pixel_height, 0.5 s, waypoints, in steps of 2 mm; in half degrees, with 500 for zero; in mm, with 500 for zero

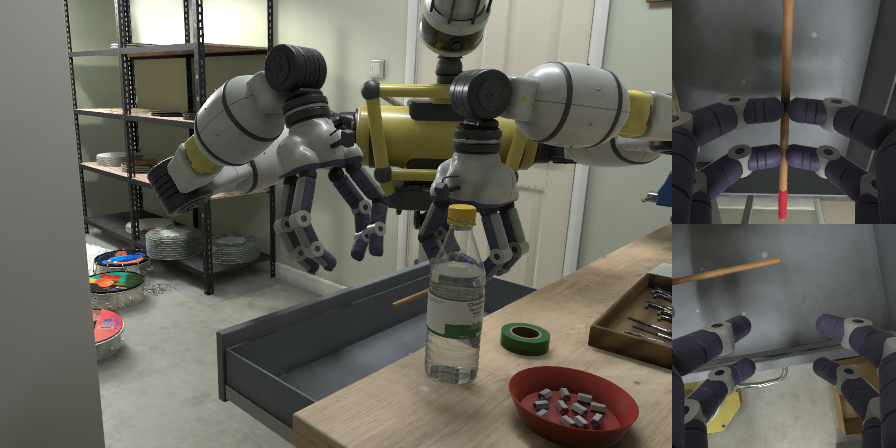R 16 288 954, 26 93 -26, -82 7 -57, 75, tips 29 -50 234, 29 50 235, -29 50 235, -29 -50 235. L 255 348 1002, 2 100 0, -70 1 71, 2, tips 29 15 209, 29 -13 210, -29 -14 210, -29 14 210. Camera 1214, 0 24 97, 100 -2 0

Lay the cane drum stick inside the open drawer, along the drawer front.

R376241488496513496499t500500500i500499500m500500500r500500500 L450321382500501502499t500497498i500506496m500506497r500492496
